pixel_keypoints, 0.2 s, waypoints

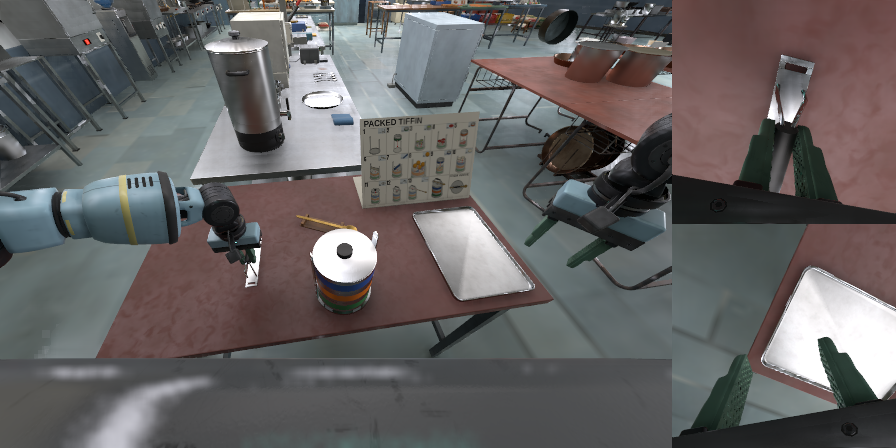R 400 47 413, 0 66 75, -73 -51 45, 58. L -244 97 621, 0 66 75, -99 11 -9, 17. Base. Head 0 49. Camera 587, 0 -66 -75

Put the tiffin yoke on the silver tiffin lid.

R774465500 L395503478406546483414544480 B500500500 E500500
